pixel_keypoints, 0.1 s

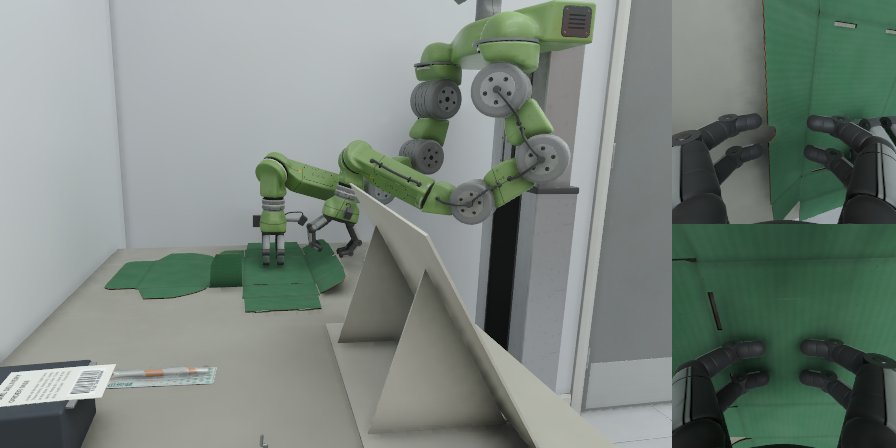R -170 109 1315, -4 98 19, 17 19 -97, 32, tips 18 -25 127, 18 23 127, -18 24 128, -18 -24 128. L -19 75 1269, -28 95 14, -95 -25 -21, 44, tips 18 30 130, 18 -30 131, -18 -30 132, -18 30 130. Base. Camera 364, 1 -98 -20

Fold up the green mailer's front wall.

R439506505439566508439576503t500498504i500504504m500503503r500497503 L504490504477551504503560505t500500500i500500500m500500500r500499501
